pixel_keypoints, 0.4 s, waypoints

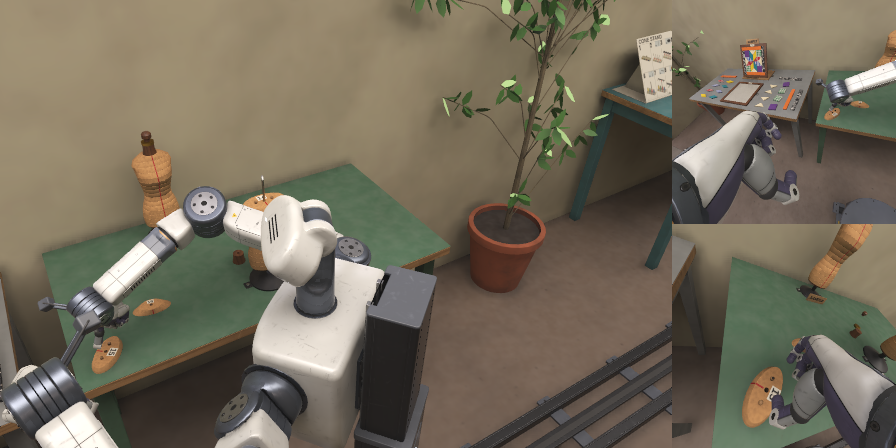R -567 269 1385, -19 79 58, 1 -59 81, 34, tips 15 13 111, 15 81 111, 6 43 74, -10 40 66, -21 39 59. L -407 265 861, 13 50 86, 94 21 -27, 34, tips 15 -13 111, 15 -81 112, 6 -44 74, -10 -41 66, -21 -39 59. Base. Camera 1889, 1 -81 -59

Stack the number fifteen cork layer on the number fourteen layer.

R263620497262683501270662497t501500500i500500500m500500499r500500500l500500500 L186726500250767499219749501t500500500i500500500m500500500r500500500l500500500
